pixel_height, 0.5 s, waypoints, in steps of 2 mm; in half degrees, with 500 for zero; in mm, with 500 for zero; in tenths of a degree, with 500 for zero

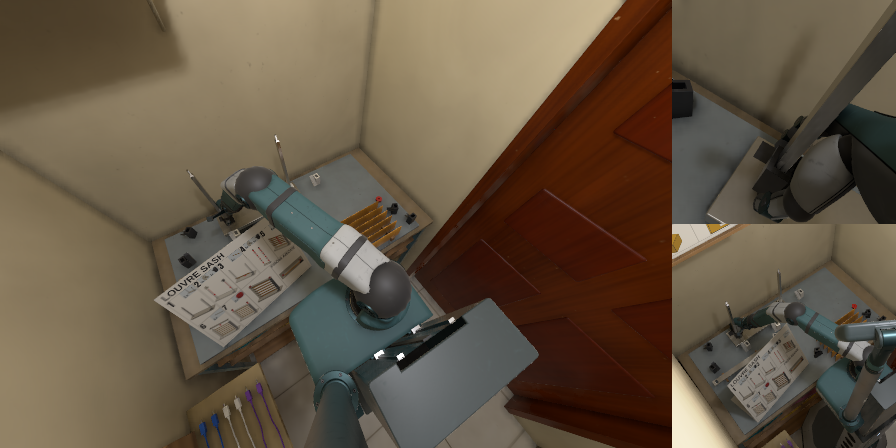R -490 844 534, -23 96 -15, -54 0 84, 50, tips 15 14 124, 24 79 125, 7 80 125. Base. Camera 1695, 0 86 51, 100 0 0

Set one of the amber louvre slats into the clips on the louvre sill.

R233209453502500494501t500499500i500500500m500500501 B500500500
